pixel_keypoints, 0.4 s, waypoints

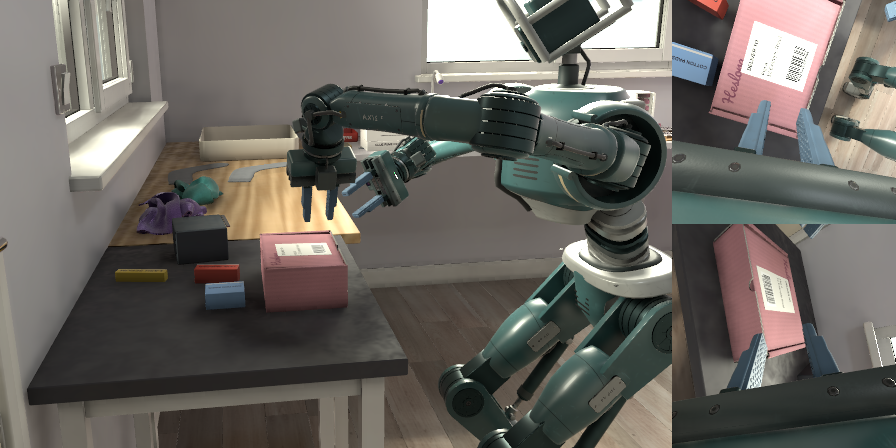R 37 -44 1437, -69 52 -50, -43 -85 -30, 40. L -31 -20 1252, -7 80 60, 97 -8 23, 30. Base. Camera 480, -1 -96 -26

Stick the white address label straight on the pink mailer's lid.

R555423500523485500511447500 L485390491 B500500500
